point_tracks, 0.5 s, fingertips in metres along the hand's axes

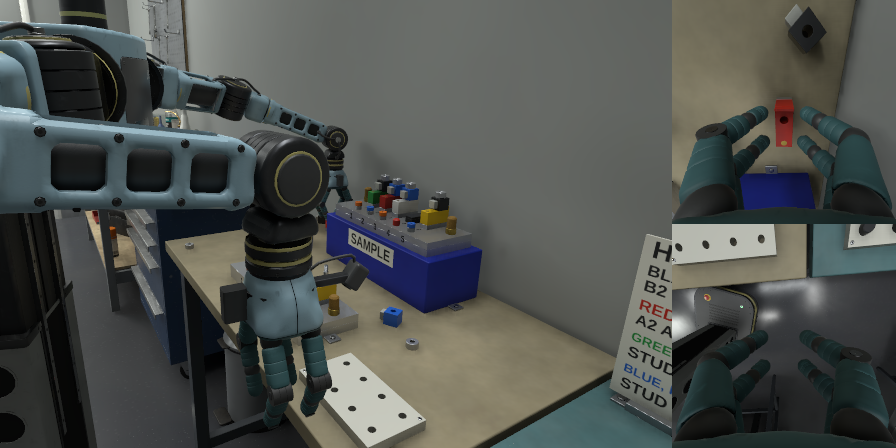R -54 167 455, -2 95 30, 47 28 -84, 32, tips 19 -24 131, 19 24 131, -19 24 131, -19 -24 131. L -11 -31 1361, -3 95 30, 87 -13 48, 32, tips 19 24 131, 19 -24 131, -19 -24 131, -19 23 131. Base. Camera 1288, 2 -95 -30
0: (278.4, 280.3, 0.419)
1: (270.9, 376.9, 0.476)
2: (290.1, 407.5, 0.433)
3 thumb: (0.019, -0.024, 0.131)
4 index: (0.019, 0.024, 0.131)
5 middle: (-0.019, 0.024, 0.131)
6 ring: (-0.019, -0.024, 0.131)
10: (332.1, 172.4, 1.325)
11: (338.7, 211.4, 1.373)
12: (323.4, 213.5, 1.348)
13 thumb: (0.019, 0.024, 0.131)
14 index: (0.019, -0.024, 0.131)
15 middle: (-0.019, -0.024, 0.131)
16 ring: (-0.019, 0.023, 0.131)
base: (0.000, 0.000, 0.000)

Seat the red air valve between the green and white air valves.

0: (278.5, 280.4, 0.419)
1: (271.1, 377.0, 0.476)
2: (290.2, 407.5, 0.433)
5 middle: (-0.019, 0.023, 0.131)
10: (332.1, 179.3, 1.332)
11: (337.1, 218.1, 1.378)
12: (325.1, 219.8, 1.358)
13 thumb: (0.019, 0.018, 0.131)
14 index: (0.019, -0.019, 0.131)
15 middle: (-0.019, -0.019, 0.131)
16 ring: (-0.019, 0.018, 0.131)
